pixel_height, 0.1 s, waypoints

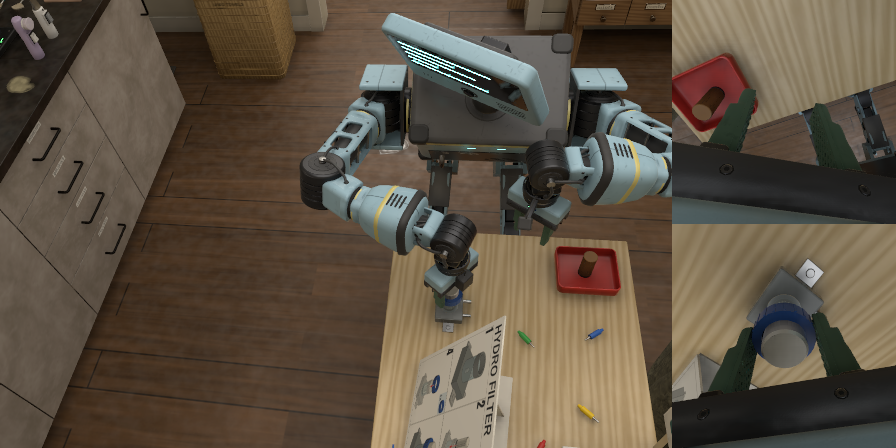R 107 1161 647, 0 100 0, 75 0 66, 51. L 282 1069 730, 1 100 0, -72 0 69, 52. Base. Camera 1235, -10 80 59, 99 12 0

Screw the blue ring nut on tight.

R449292075500583500485 L531231166501498500500 B500500500
